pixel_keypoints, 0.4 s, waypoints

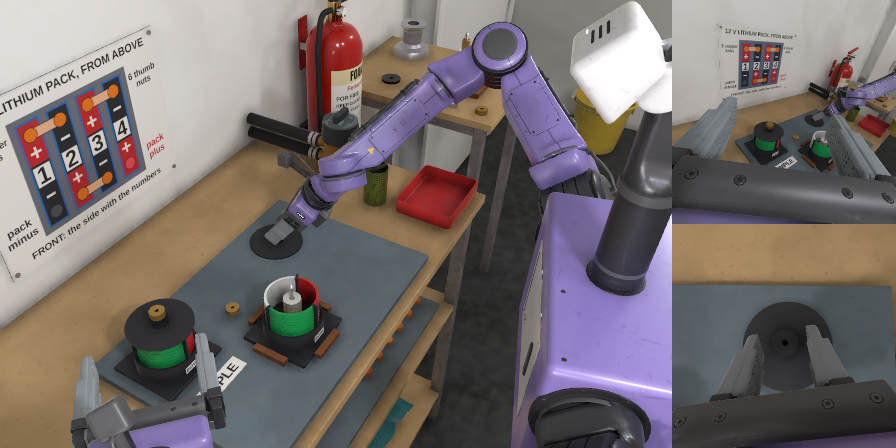R -113 8 1256, -60 48 64, 32 -59 74, 46. L -180 133 605, -28 -55 79, 96 -17 22, 94. Base. Camera 849, 0 -78 -63

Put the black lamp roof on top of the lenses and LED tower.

R471466510431527509444497509 L319861500 B500500500
